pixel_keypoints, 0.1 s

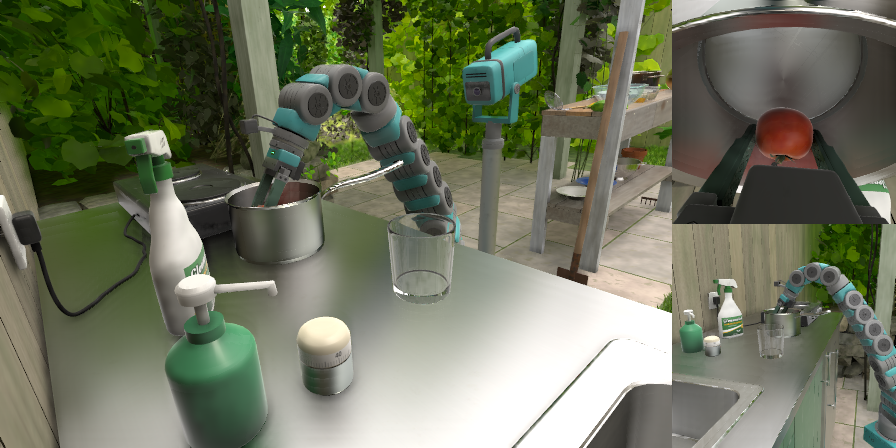R -147 -6 738, -39 92 5, 42 23 -88, 62. Camera 1222, -8 -93 -36

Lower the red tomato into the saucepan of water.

R444417503417500503427515511
